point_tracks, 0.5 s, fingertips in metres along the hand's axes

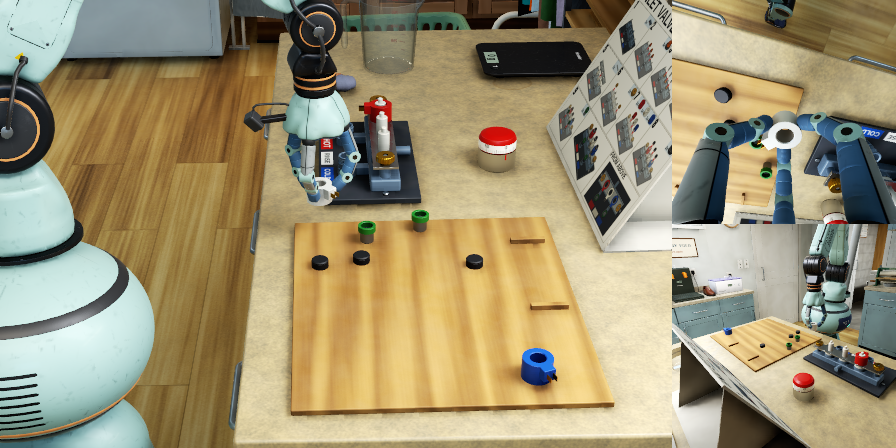R -25 -57 1602, 3 86 50, 27 -49 83, 33, tips 0 -23 147, 22 13 147, -22 12 146. Base. Camera 1697, -2 -87 -50
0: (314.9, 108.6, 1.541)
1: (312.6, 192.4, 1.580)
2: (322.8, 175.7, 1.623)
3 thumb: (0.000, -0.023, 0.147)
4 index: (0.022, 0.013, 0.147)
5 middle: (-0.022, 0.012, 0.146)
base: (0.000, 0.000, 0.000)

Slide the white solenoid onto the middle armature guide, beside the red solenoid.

0: (332.6, 72.3, 1.574)
1: (324.3, 151.1, 1.625)
2: (344.0, 144.0, 1.644)
3 thumb: (0.000, -0.010, 0.141)
4 index: (0.005, 0.003, 0.139)
5 middle: (-0.006, 0.003, 0.139)
